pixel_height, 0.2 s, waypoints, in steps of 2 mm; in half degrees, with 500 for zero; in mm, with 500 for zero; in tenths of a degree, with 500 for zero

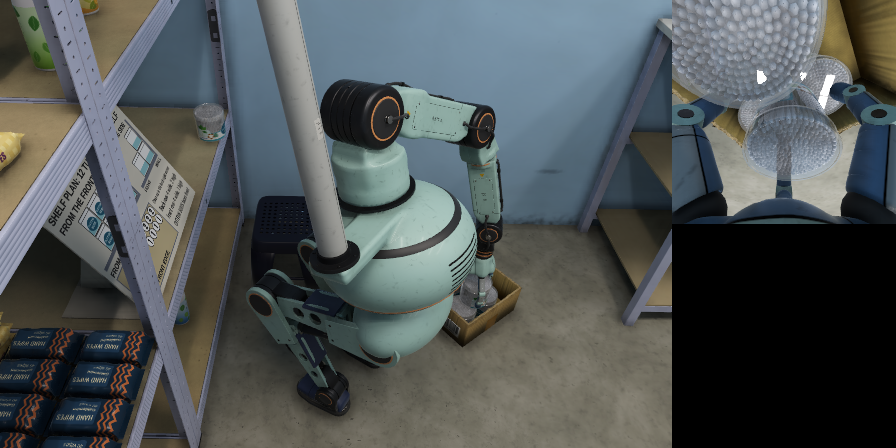R 444 1260 1138, 0 100 0, 90 0 -43, 111, tips 0 -64 147, 55 32 147, -55 32 147. Base. Camera 1393, 1 66 75, 100 -2 0

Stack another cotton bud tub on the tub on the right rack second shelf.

R471288063500500500486t500512500i493496500m507496500
